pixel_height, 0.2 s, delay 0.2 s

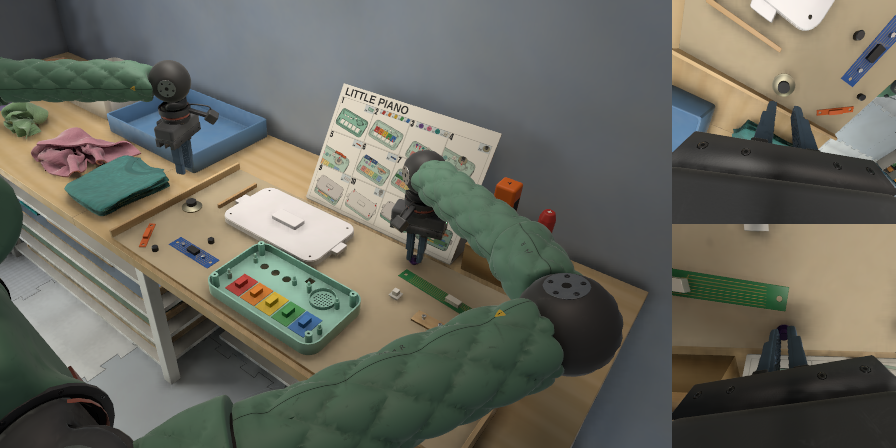R 180 770 938, 0 100 0, -92 0 40, 11. L -350 674 1144, 0 100 0, -35 0 -94, 22. Camera 802, 1 59 81, 100 -1 0

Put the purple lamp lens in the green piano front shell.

R414251040500500500489 L183165128
